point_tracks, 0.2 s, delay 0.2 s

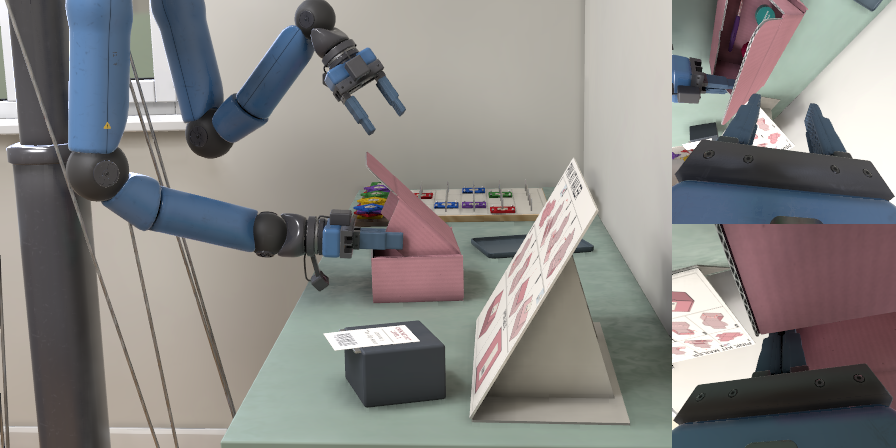R 103 27 1888, 100 4 -7, 7 -24 97, 6. L 87 -193 2000, 56 82 -10, 82 -53 22, 57. Base. Camera 517, -4 -98 -20
0: (325.3, 235.8, 1.896)
1: (395.0, 240.5, 1.875)
2: (395.3, 236.7, 1.900)
10: (345.8, 63.3, 2.012)
11: (400.2, 105.8, 2.009)
12: (365.9, 127.6, 1.991)
base: (0.000, 0.000, 0.000)

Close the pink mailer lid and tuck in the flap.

0: (325.7, 236.1, 1.896)
1: (395.3, 240.6, 1.876)
2: (395.6, 237.1, 1.899)
10: (371.1, 84.0, 1.980)
11: (417.2, 134.9, 1.955)
12: (377.3, 152.7, 1.963)
